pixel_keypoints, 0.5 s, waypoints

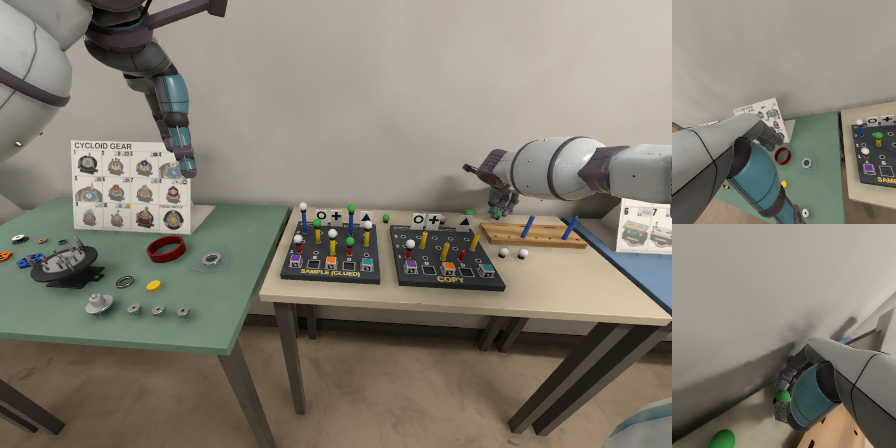R 590 -43 955, 12 78 61, 89 -36 29, 16, tips 22 40 153, 33 77 154, 9 77 154. L -249 -117 427, 0 83 56, 50 48 -72, 119, tips 22 14 152, 30 -130 154, 6 -130 154. Base. Camera 1351, 0 -83 -56

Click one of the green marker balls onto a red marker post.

R669429420657478429661474429t501509498i499494499m500495499 L319264499 B500500500
